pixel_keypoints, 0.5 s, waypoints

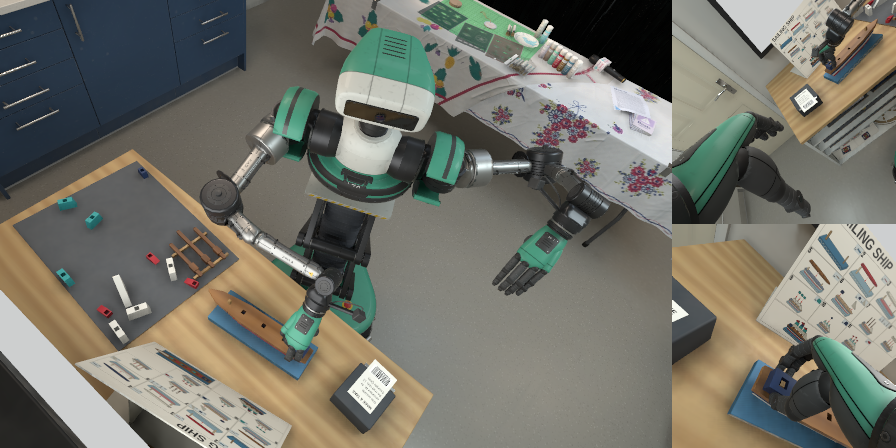R -90 319 1065, -16 56 81, -52 65 -55, 26, tips 16 26 125, 24 67 126, 6 67 125, -10 43 56, -22 41 51. L 413 105 982, -17 56 81, 69 -52 50, 96, tips 15 12 123, 21 -106 124, 4 -106 125, -13 -107 122, -28 -104 102. Base. Camera 1146, 17 -56 -81

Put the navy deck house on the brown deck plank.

R469659501470670504458697498t500493500i500508500m500507500r500499501l501499501 L701525500 B500500500
